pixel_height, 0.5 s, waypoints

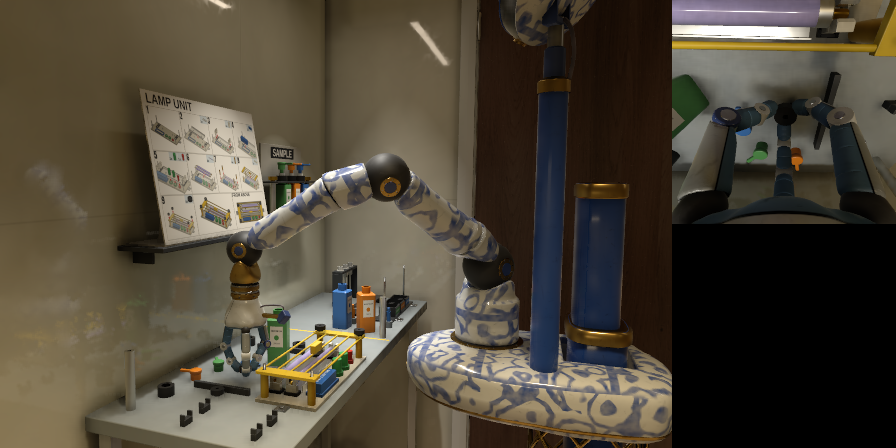R -189 395 1090, 0 100 0, -77 0 -64, 20, tips 0 -17 146, 17 10 146, -15 9 146. Base. Camera 430, 0 8 100, 100 0 0

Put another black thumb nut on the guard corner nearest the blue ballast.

R263344095500437499485t500513493i482490490m516492492 B500500500
